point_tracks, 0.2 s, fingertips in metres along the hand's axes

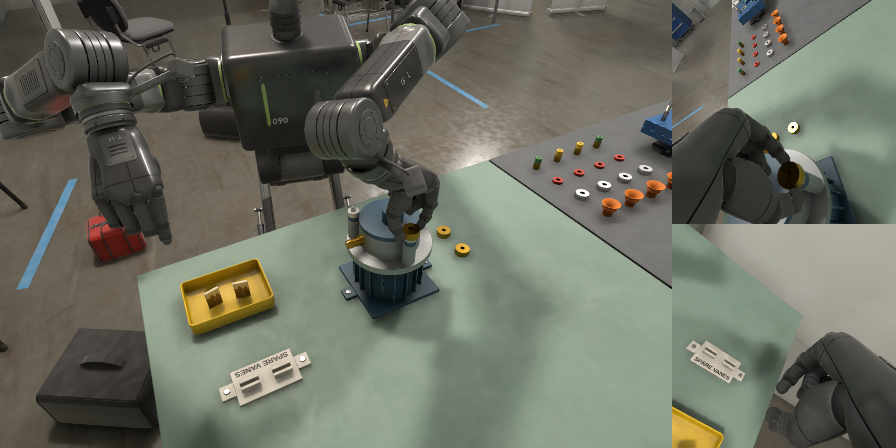R -230 7 578, 6 76 65, 42 57 -70, 7, tips 15 31 124, 15 63 125, 6 44 74, -10 40 66, -22 39 60. L 113 6 662, 5 76 64, -82 40 -41, 15, tips 15 -26 124, 15 -69 126, 7 -43 74, -10 -40 66, -21 -39 60. Base. Camera 1417, -5 -76 -65
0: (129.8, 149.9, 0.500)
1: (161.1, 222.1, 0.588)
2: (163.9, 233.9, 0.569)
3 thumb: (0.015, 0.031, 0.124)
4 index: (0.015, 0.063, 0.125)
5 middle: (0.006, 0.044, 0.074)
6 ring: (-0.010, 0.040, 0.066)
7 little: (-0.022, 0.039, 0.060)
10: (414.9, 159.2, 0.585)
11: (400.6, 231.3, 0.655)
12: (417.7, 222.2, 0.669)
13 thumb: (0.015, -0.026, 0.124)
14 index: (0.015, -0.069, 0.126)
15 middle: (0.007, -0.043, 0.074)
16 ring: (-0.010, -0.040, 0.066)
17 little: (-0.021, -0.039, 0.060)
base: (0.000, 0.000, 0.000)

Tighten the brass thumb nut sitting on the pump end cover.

0: (130.0, 149.8, 0.500)
1: (161.1, 222.0, 0.588)
2: (164.0, 233.9, 0.569)
3 thumb: (0.014, 0.031, 0.125)
5 middle: (0.006, 0.043, 0.073)
7 little: (-0.021, 0.039, 0.060)
10: (414.9, 159.5, 0.584)
11: (403.7, 228.9, 0.659)
12: (414.8, 224.8, 0.665)
13 thumb: (0.015, -0.033, 0.124)
14 index: (0.015, -0.063, 0.125)
16 ring: (-0.010, -0.041, 0.066)
